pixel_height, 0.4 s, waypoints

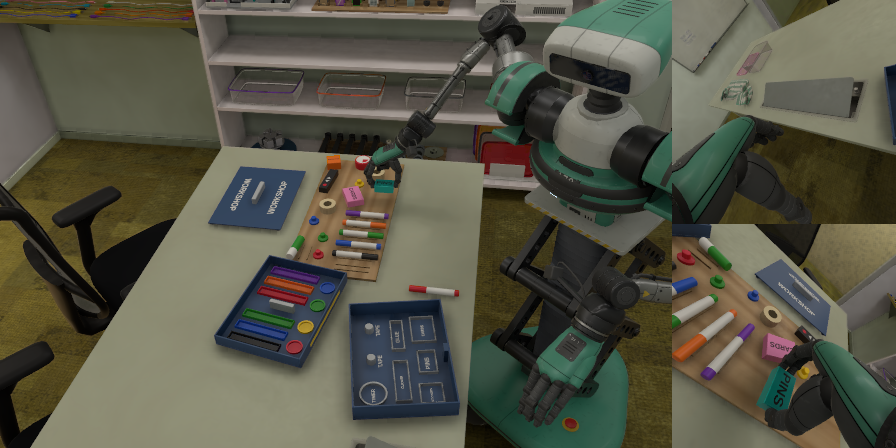R 75 1127 1571, 0 100 0, -99 0 17, 51, tips 15 14 125, 24 81 126, 6 80 126, -9 41 58, -21 40 53. L 307 950 685, -1 100 -1, 79 1 62, 96, tips 15 12 123, 21 -106 124, 4 -106 125, -13 -107 122, -28 -104 102. Base. Camera 1196, -4 63 78, 100 6 0

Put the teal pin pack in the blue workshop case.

R374191098500469500485t501515498i499493499m500492499r499501499l500500499 L546391246 B500500500
